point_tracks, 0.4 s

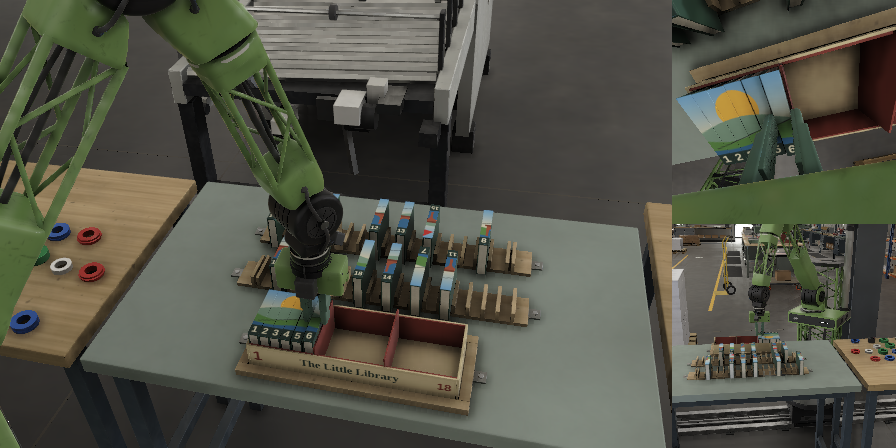R -33 167 1190, 6 79 61, 96 11 -24, 19. Base. Camera 933, -6 -79 -61
0: (310.7, 267.3, 1.117)
1: (305.5, 317.6, 1.195)
2: (327.0, 320.9, 1.186)
base: (0.000, 0.000, 0.000)

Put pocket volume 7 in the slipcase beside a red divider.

0: (310.6, 266.2, 1.116)
1: (301.4, 316.0, 1.195)
2: (331.0, 320.5, 1.183)
